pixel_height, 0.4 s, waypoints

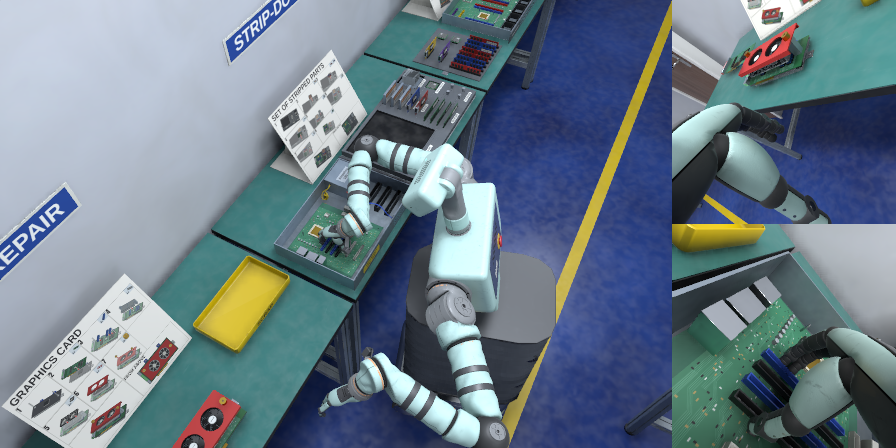R -102 1481 1005, 1 100 0, -87 0 50, 56, tips 13 5 105, 18 74 105, 4 74 105. L -72 1399 453, 0 100 0, 96 0 29, 81, tips 13 10 103, 18 -89 104, 3 -90 105. Base. Camera 1511, -5 80 59, 100 6 0

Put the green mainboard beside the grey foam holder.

R330227117500500501485t501522498i500485499m500491499 L340404113 B500500500
